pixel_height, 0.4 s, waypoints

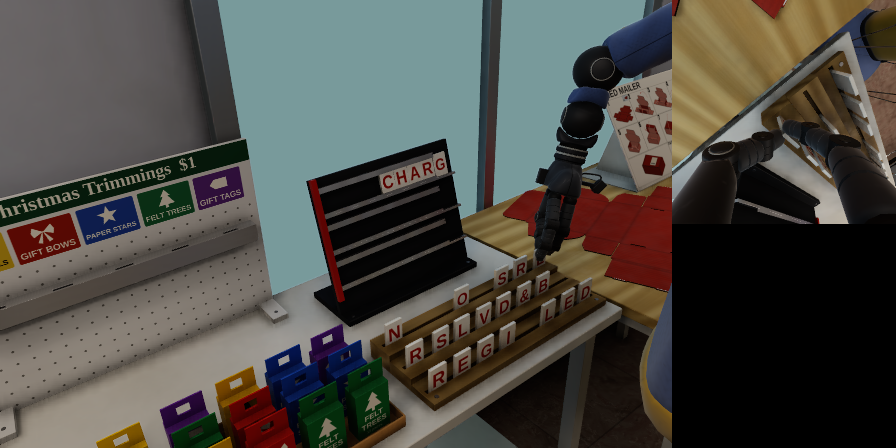R 386 557 981, -28 94 -18, -12 -22 -97, 23, tips 0 -10 175, 15 7 176, -15 62 178. Camera 627, -4 43 90, 100 9 0

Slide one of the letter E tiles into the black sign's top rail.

R539212136496501500485t500505499i500499498m500500500
